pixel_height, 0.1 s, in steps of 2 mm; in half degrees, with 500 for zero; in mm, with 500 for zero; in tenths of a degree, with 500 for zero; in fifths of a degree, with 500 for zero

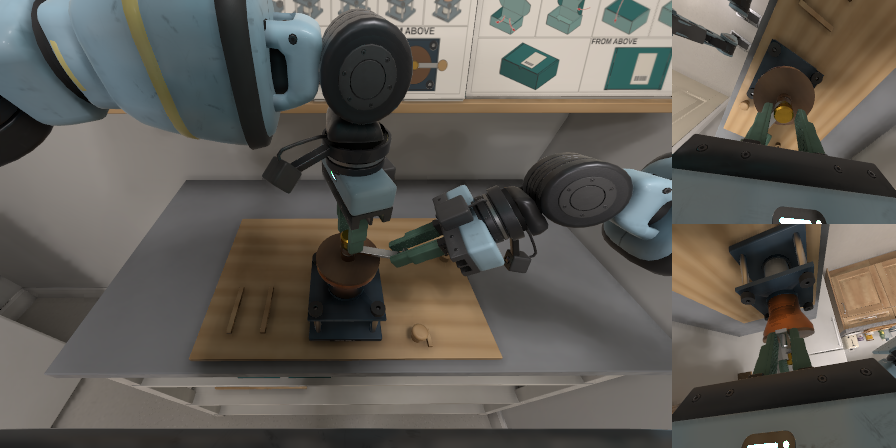R 97 294 226, -77 64 7, -9 0 -100, 17. L 20 259 232, 0 100 0, -31 0 95, 33. Base. Head 0 46. Camera 1351, 0 72 70, 100 0 0

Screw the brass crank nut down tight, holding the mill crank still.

R398252528500500500500 L349234545500440499500 B500500500 E500499
